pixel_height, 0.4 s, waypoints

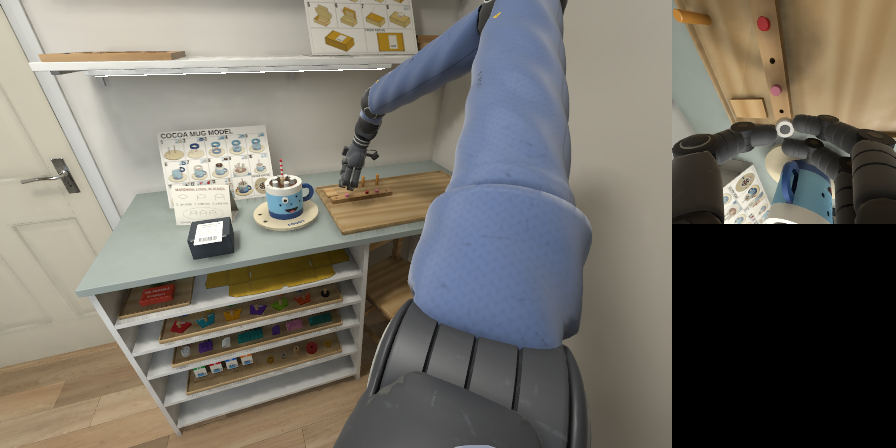R 30 459 1032, -30 93 22, 9 26 -96, 10, tips 0 -19 158, 15 18 160, -15 8 159. Base. Head -60 32. Camera 560, 0 53 85, 100 0 0

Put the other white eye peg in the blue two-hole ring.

R330184112513530545497t500502499i500497500m500501500 B500500500
